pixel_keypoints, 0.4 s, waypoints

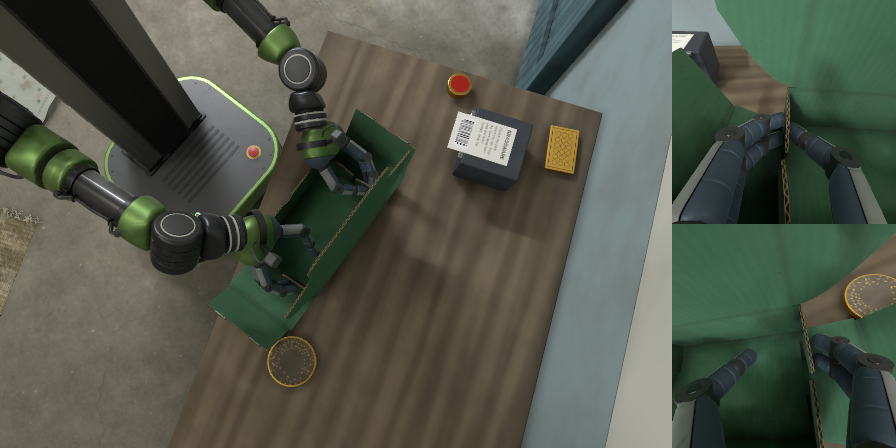R -66 79 874, 59 48 65, -60 80 -6, 60, tips 0 -39 145, 12 38 147, -12 39 146. L 56 -73 914, 71 64 31, -62 77 -16, 0, tips 0 9 144, 12 -5 146, -12 -5 146. Base. Camera 929, -1 -21 -98

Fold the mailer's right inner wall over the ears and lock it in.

R398520432463535438437588445t500500500i500499500m500499500 L481380511524450507531438507t500481490i500515493m500515493 B500500500
